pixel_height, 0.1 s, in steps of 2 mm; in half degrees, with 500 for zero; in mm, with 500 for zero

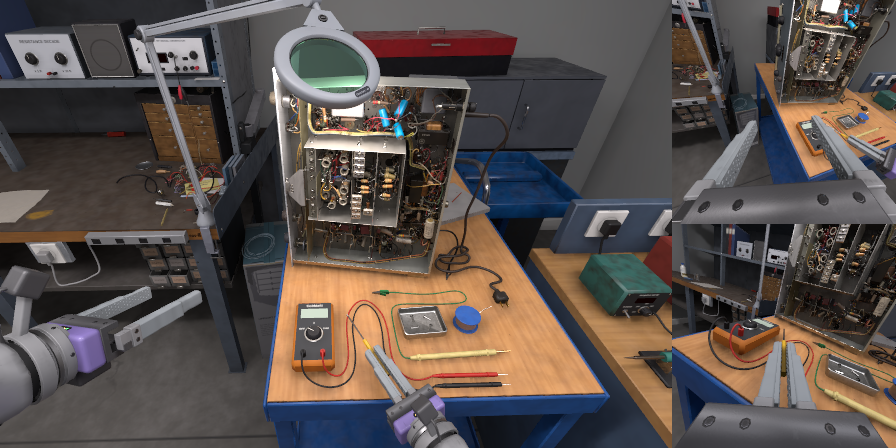R 70 550 365, -44 8 90, 88 -16 44, 7. L -233 358 326, 35 37 86, 93 -21 -28, 80. Camera 1533, 0 58 81, 100 0 0

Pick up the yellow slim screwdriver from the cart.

R374336512513503461494 L165297588
